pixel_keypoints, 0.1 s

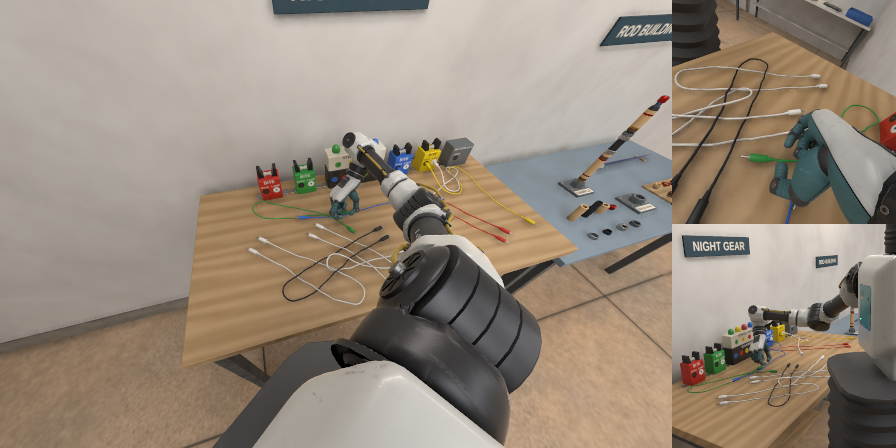R 34 -22 792, 13 84 53, -90 33 -30, 12, tips 17 28 106, 17 66 108, 6 44 74, -10 40 66, -22 39 60. Base. Head -51 49. Camera 627, 1 -65 -76

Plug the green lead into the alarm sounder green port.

R506445501516491502505497498t500499501i500501499m500500500r500500500l501500500 B500500500
